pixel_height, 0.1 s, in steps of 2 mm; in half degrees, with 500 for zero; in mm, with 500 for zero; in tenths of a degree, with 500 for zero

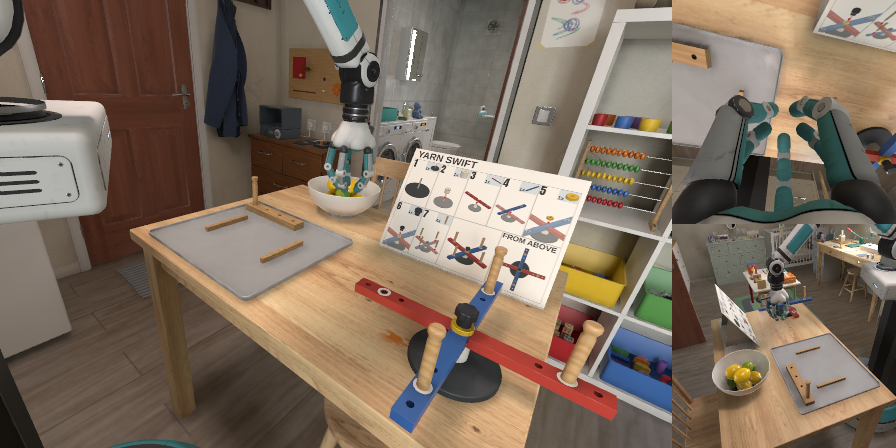R 50 228 764, 0 100 0, 16 0 -99, 33, tips 0 -25 147, 23 -8 147, 14 20 146, -14 20 146, -23 -8 147. Base. Camera 1175, 3 40 92, 100 -8 0

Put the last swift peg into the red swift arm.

R332178473500500500500t500500500i500500500m501501501r499501500l500500500 B500500500
